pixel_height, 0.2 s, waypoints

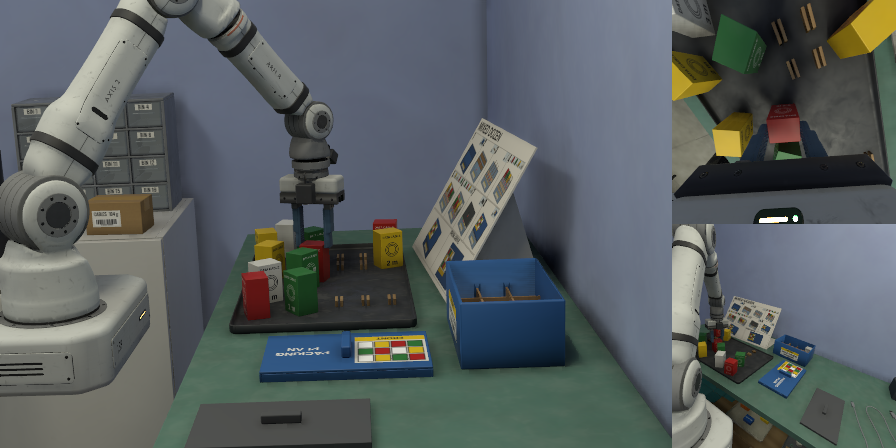R -59 441 1850, 0 100 0, 95 0 -31, 44. Base. Camera 520, -1 22 98, 100 4 0

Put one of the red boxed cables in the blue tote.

R313228100500501499490 B499500500
